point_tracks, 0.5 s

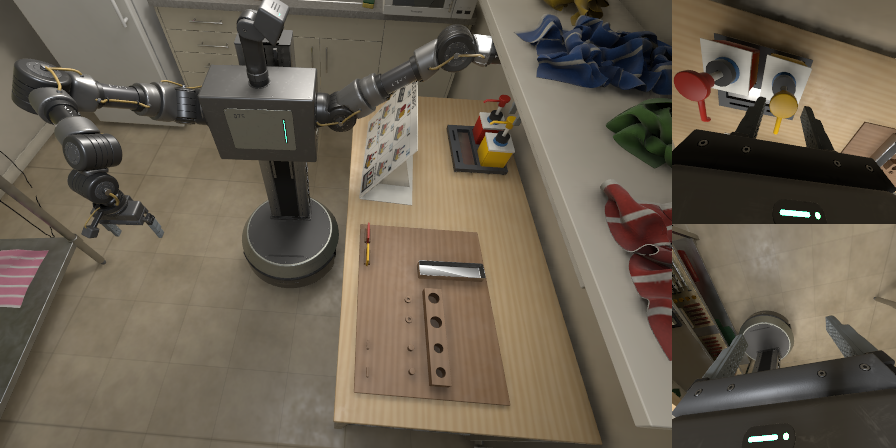R -555 23 919, -2 55 84, -100 -3 0, 110. L 611 -367 1116, -2 54 84, -6 84 -54, 50. Base. Camera 949, 2 -55 -84
0: (114.0, 206.0, 0.819)
1: (160.5, 231.9, 0.920)
2: (114.1, 230.4, 0.919)
10: (533.0, 83.7, 1.015)
11: (516.7, 122.2, 1.097)
12: (511.8, 108.6, 1.135)
base: (0.000, 0.000, 0.000)

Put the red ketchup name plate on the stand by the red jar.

0: (113.9, 206.1, 0.819)
1: (160.4, 232.0, 0.920)
2: (114.0, 230.5, 0.919)
10: (531.8, 96.5, 0.965)
11: (515.3, 133.2, 1.054)
12: (509.8, 124.0, 1.078)
